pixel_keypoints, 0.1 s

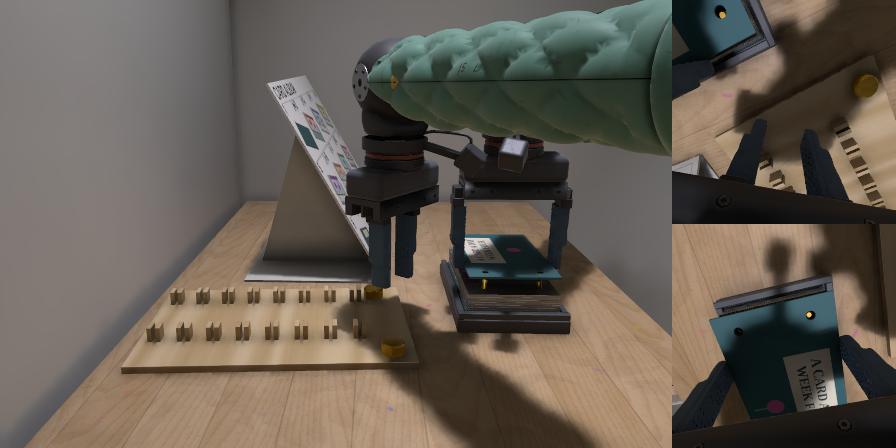R 198 38 698, 1 97 26, -100 -1 6, 99. L 64 53 677, 1 97 26, -66 20 -72, 33. Base. Camera 1092, -1 -96 -26

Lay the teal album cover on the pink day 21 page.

R675395500713548501623547500 L555410505538575507569559502 B500500500
